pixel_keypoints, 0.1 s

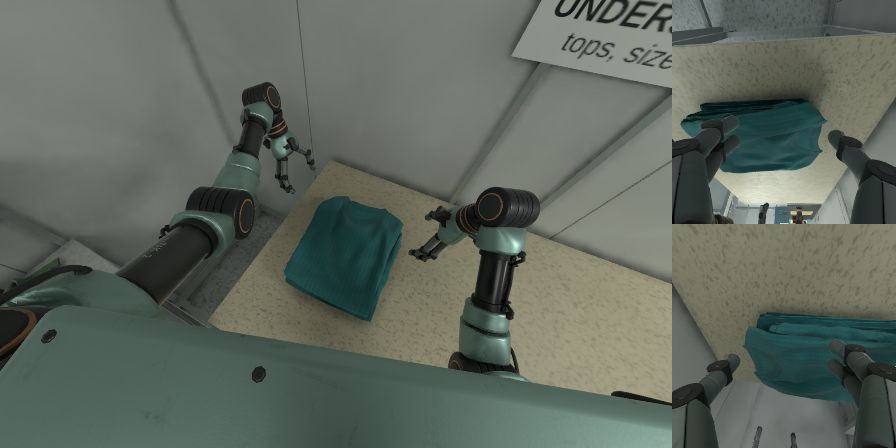R 232 30 629, -27 24 93, -41 85 -34, 97, tips 0 -58 146, 12 57 147, -12 56 147. L -109 -147 742, 31 67 67, 55 -71 45, 98, tips 0 58 145, 12 -57 147, -12 -57 146. Base. Head 9 57. Camera 744, 0 -54 -84

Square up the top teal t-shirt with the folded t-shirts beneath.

R623491466595480475581541469t500500500i500500500m500500500 L446368473475403480451442472t500501500i500500500m500500500 B500500500
